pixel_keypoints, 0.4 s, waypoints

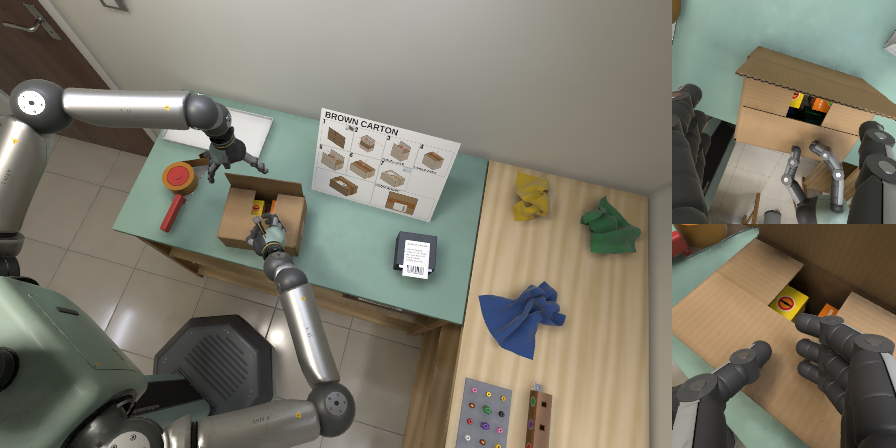R -220 7 1159, -33 -43 84, 86 -50 8, 20, tips 0 -20 145, 23 18 146, 0 18 147, -23 18 147. L -281 -151 1100, 0 38 92, 100 -6 3, 126, tips 0 76 145, 23 -74 146, 0 -74 147, -23 -74 146. Base. Camera 1224, 0 -35 -94

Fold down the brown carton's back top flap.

R435532509422509509432501509t500500500i500501500m500500500r500506502 L386386566420418559371428553t500500500i500500500m500500500r500500500 B500500500
